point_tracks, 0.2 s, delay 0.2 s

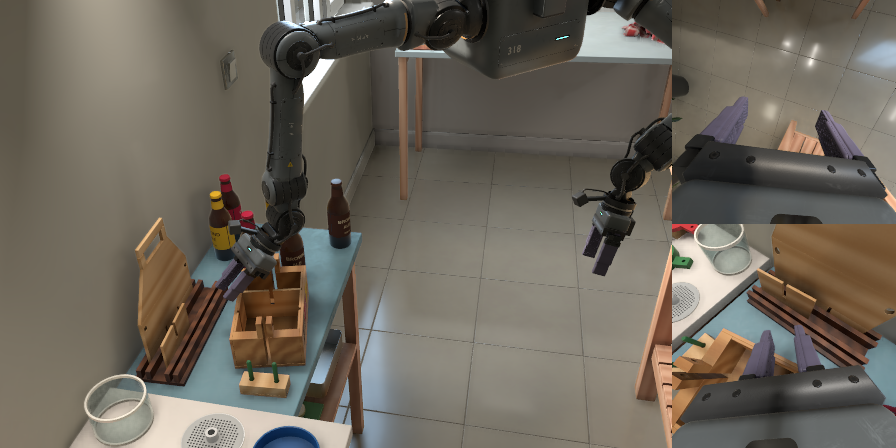R -241 145 1507, -63 77 11, -55 -54 64, 30. L 581 81 1530, -23 90 36, 13 -34 93, 94. Camera 1074, -6 -83 -56
0: (259.5, 247.0, 1.494)
1: (231.1, 295.5, 1.491)
2: (221.0, 281.9, 1.523)
10: (613.9, 210.5, 1.487)
11: (588.4, 249.7, 1.583)
12: (599.6, 269.4, 1.477)

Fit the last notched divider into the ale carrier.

0: (228.2, 249.4, 1.483)
1: (209.2, 303.1, 1.473)
2: (193.4, 291.8, 1.495)
10: (613.8, 210.4, 1.487)
11: (588.3, 249.7, 1.583)
12: (599.5, 269.3, 1.477)
